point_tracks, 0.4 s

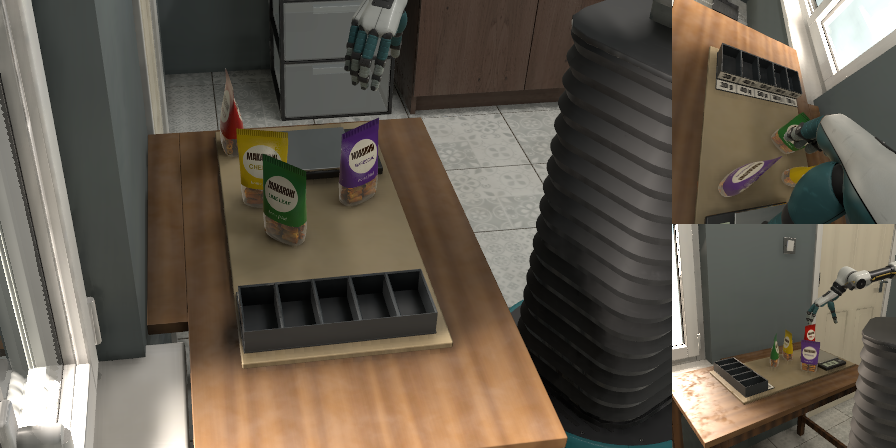R 81 -268 1578, -4 76 64, -39 58 -71, 96, tips 15 -12 123, 21 106 124, 4 106 125, -13 107 122, -28 104 102. Base. Camera 991, 2 -80 -60
0: (388.3, 1.1, 1.501)
1: (394.4, 50.5, 1.619)
2: (370.4, 81.8, 1.536)
3: (0.015, -0.012, 0.123)
4: (0.021, 0.106, 0.124)
5: (0.004, 0.106, 0.125)
6: (-0.013, 0.107, 0.122)
7: (-0.028, 0.104, 0.102)
base: (0.000, 0.000, 0.000)

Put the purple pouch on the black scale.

0: (390.8, 4.1, 1.500)
1: (386.1, 60.6, 1.613)
2: (376.8, 86.1, 1.515)
